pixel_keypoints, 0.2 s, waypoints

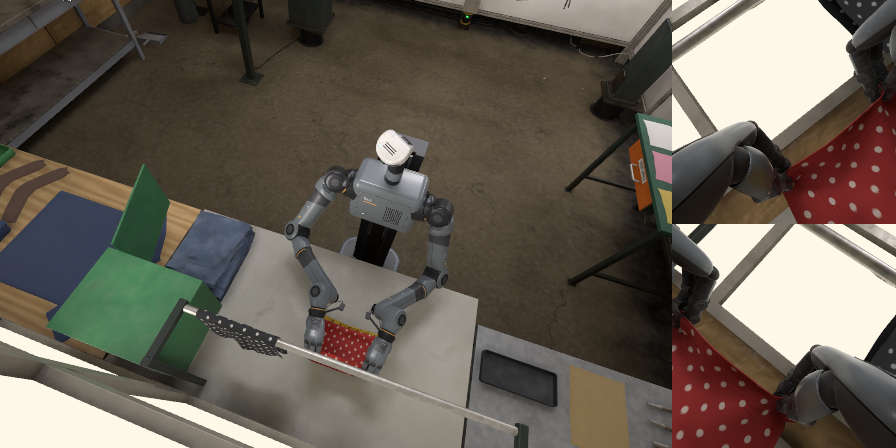R -76 473 1202, -14 93 34, -9 33 -94, 0, tips 14 44 122, 24 50 125, 6 53 126, -13 48 121. L 101 527 1184, -32 87 37, 31 -27 91, 0, tips 13 -41 123, 24 -49 125, 6 -50 126, -13 -48 121. Base. Camera 2290, 5 -51 -86

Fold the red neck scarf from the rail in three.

R481655511479693509478699509t509536478i498475486m500484491r500500500 L539685511527719509526725509t510461477i498525486m500515491r500500500 B500500500
